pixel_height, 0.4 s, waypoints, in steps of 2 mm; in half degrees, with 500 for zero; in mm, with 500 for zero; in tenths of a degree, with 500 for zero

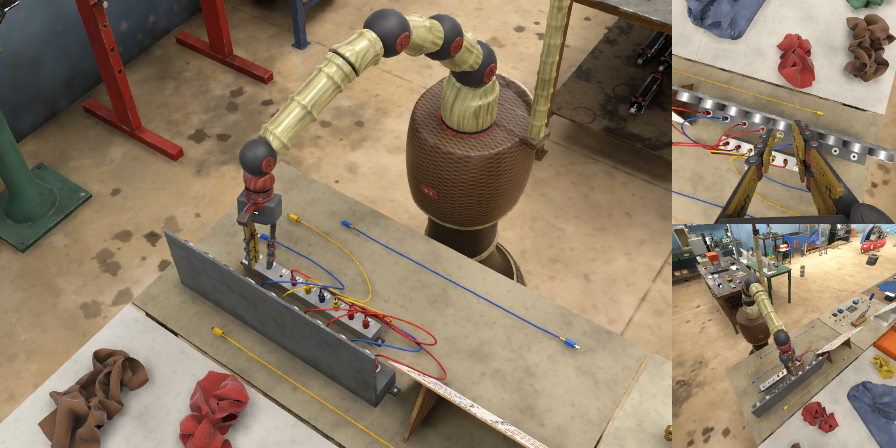R -257 1467 1155, -8 97 -24, -95 0 31, 28. Base. Camera 1792, -4 76 65, 100 6 0

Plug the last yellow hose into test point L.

R258258161500500499500 B542439500
